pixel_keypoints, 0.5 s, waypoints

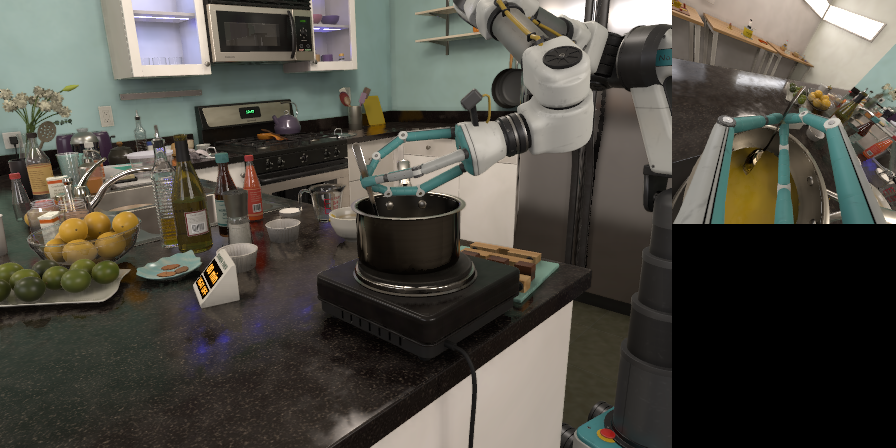R 49 -66 736, -95 29 15, 7 -25 97, 0, tips 0 -8 198, 3 2 198, -3 2 199. Base. Camera 371, -5 -96 -28

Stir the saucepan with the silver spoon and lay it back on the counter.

R615383548546440542545416584t500523490i468482482m531482482 B500500500
